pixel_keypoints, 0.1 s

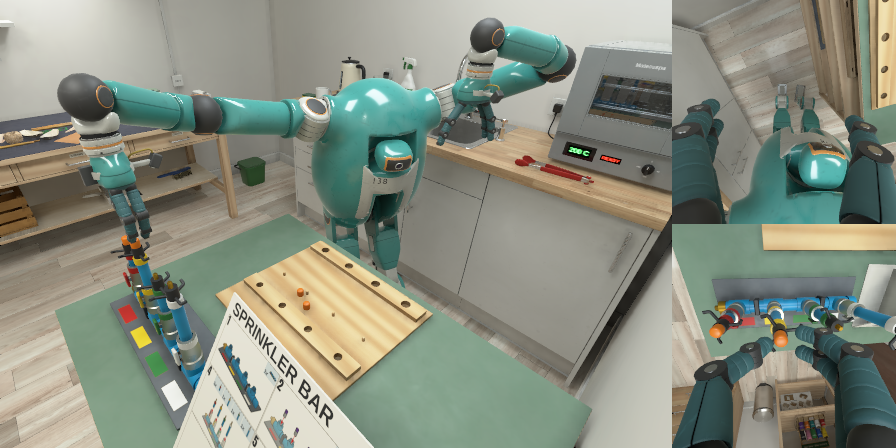R -377 11 670, 6 89 45, 70 28 -66, 23, tips 0 -20 145, 12 20 147, -12 19 146. L 337 -227 937, -2 84 54, -93 18 -31, 126, tips 0 75 145, 12 -74 147, -12 -74 147. Base. Camera 635, 2 -84 -53

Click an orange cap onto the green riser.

R298417522314501524319514514t500500500i500500500m500500500 L638297500 B500500500
